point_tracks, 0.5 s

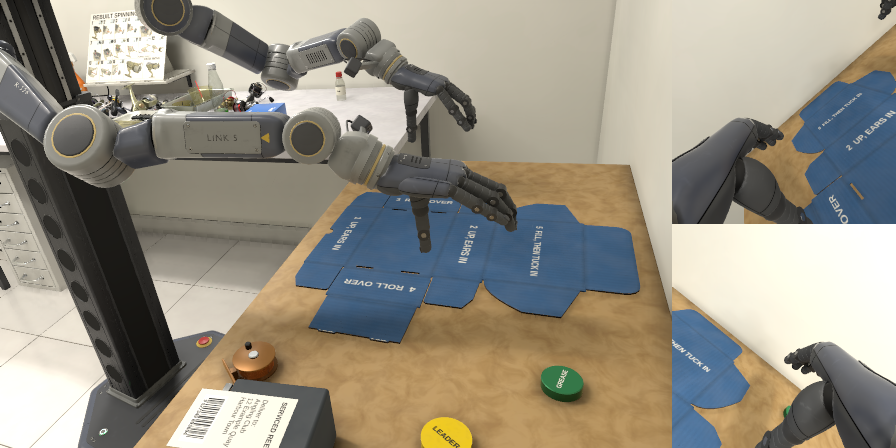R 171 8 689, 49 81 32, 84 -34 -43, 96, tips 15 -12 123, 21 106 124, 4 106 125, -13 107 122, -28 104 102. L 198 -180 1004, 34 89 31, -79 10 60, 96, tips 15 12 123, 21 -106 124, 4 -106 125, -13 -107 122, -28 -104 102. Base. Camera 1246, -12 -88 -46
0: (424.1, 152.0, 0.651)
1: (424.3, 243.4, 0.714)
2: (506.7, 213.8, 0.664)
3: (0.015, -0.012, 0.123)
4: (0.021, 0.106, 0.124)
5: (0.004, 0.106, 0.125)
6: (-0.013, 0.107, 0.122)
7: (-0.028, 0.104, 0.102)
10: (419.6, 68.9, 0.966)
11: (411.2, 135.6, 1.038)
12: (466.1, 123.3, 0.969)
13: (0.015, 0.012, 0.123)
14: (0.021, -0.106, 0.124)
15: (0.004, -0.106, 0.125)
16: (-0.013, -0.107, 0.122)
17: (-0.028, -0.104, 0.102)
base: (0.000, 0.000, 0.000)

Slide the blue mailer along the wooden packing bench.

0: (424.3, 152.1, 0.651)
1: (424.4, 243.5, 0.714)
2: (506.8, 213.9, 0.664)
10: (472.8, 73.9, 0.977)
11: (469.9, 141.1, 1.041)
12: (526.4, 121.0, 0.968)
